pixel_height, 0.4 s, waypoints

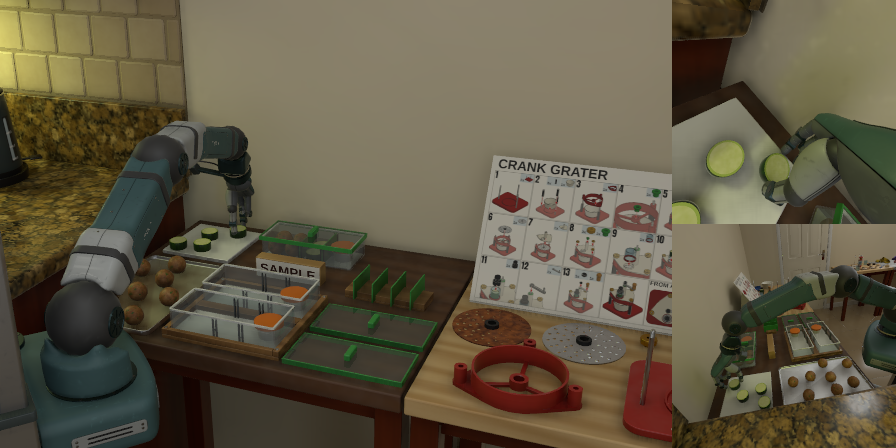R -234 765 1874, -5 98 -20, 24 21 95, 28, tips 15 20 124, 15 82 126, 6 44 74. Base. Camera 797, 0 38 93, 100 1 0

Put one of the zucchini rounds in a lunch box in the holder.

R237226032500500500495t500504500i500500500m500500500
